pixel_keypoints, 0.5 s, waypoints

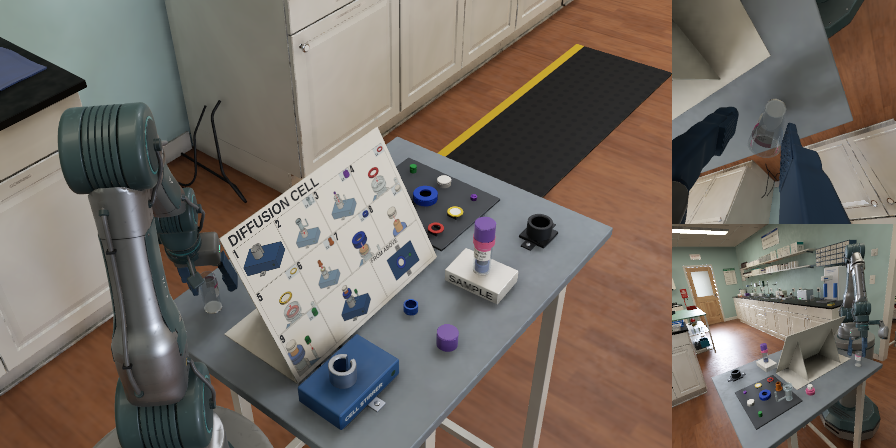R -264 118 1566, 3 56 83, -100 8 -1, 56. Base. Camera 1146, -5 -77 -64

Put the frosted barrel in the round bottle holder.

R351541500372589500354592500
